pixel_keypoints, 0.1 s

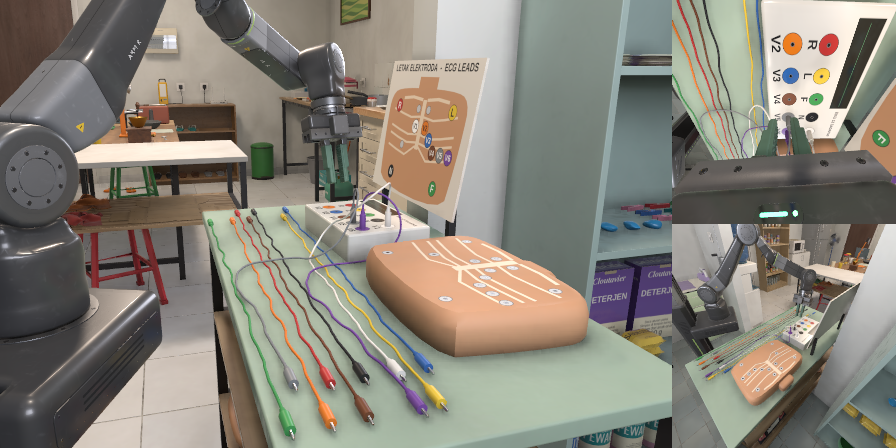R 3 -94 1117, 13 99 0, 89 -12 43, 18. Camera 342, 0 -96 -26

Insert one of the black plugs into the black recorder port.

R490324488482415517497414514
